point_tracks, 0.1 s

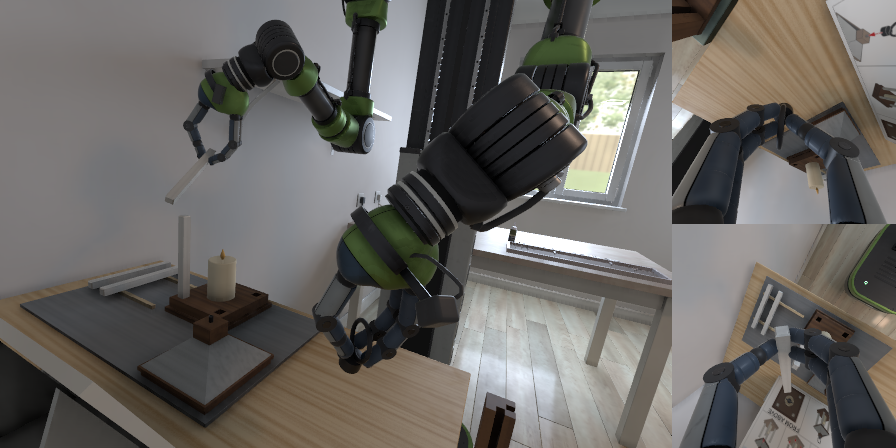R -248 -136 635, -37 87 32, 93 33 17, 7, tips 0 -13 144, 12 11 146, -12 11 146. L 20 123 332, -22 87 44, -94 -8 -32, 5, tips 0 10 145, 12 -12 148, -12 -11 147. Base. Camera 314, 11 -97 -20
0: (224.4, 91.9, 0.597)
1: (201.2, 150.7, 0.633)
2: (215.1, 155.8, 0.638)
3: (0.000, -0.013, 0.144)
4: (0.012, 0.011, 0.146)
5: (-0.012, 0.011, 0.146)
10: (390.2, 244.9, 0.279)
11: (343.7, 343.6, 0.328)
12: (366.0, 342.8, 0.336)
13: (0.000, 0.010, 0.145)
14: (0.012, -0.012, 0.148)
15: (-0.012, -0.011, 0.147)
base: (0.000, 0.000, 0.000)

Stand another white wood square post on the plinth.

0: (239.7, 86.7, 0.570)
1: (215.3, 146.0, 0.617)
2: (225.9, 149.9, 0.624)
3: (0.000, 0.015, 0.128)
4: (0.012, -0.013, 0.133)
5: (-0.012, -0.012, 0.134)
10: (389.8, 244.8, 0.279)
11: (345.6, 343.5, 0.329)
12: (363.7, 342.8, 0.335)
13: (0.000, -0.020, 0.126)
14: (0.012, 0.015, 0.133)
15: (-0.012, 0.015, 0.133)
